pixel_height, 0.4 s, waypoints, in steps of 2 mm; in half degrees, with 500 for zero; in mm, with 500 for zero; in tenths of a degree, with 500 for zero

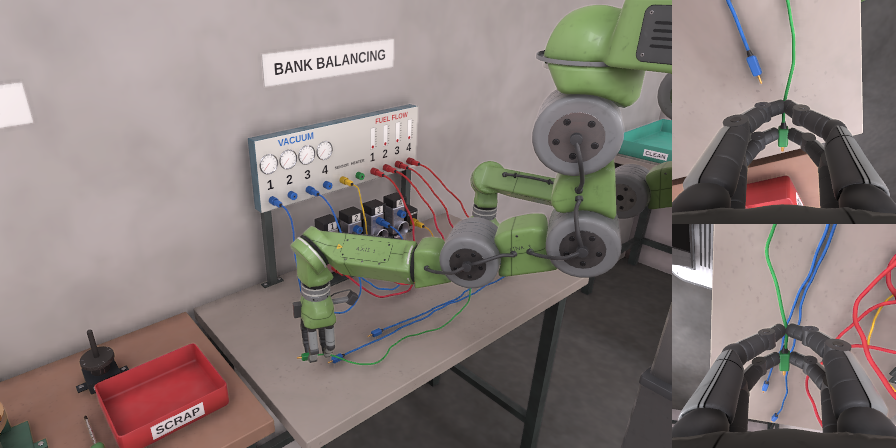R 366 713 1196, 0 100 1, -82 0 57, 0, tips 18 -5 147, 18 10 147, -18 12 146, -18 -11 146. L -58 735 884, -1 100 -1, 28 0 -96, 0, tips 19 4 147, 18 -5 147, -18 -12 146, -18 11 146. Base. Camera 1590, -1 43 90, 100 3 0

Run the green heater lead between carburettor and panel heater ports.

R457239477500443500500t500529480i500459472m500463476r500536476 L346324444500553499500t500472481i500539471m500538475r500462476 B500500500
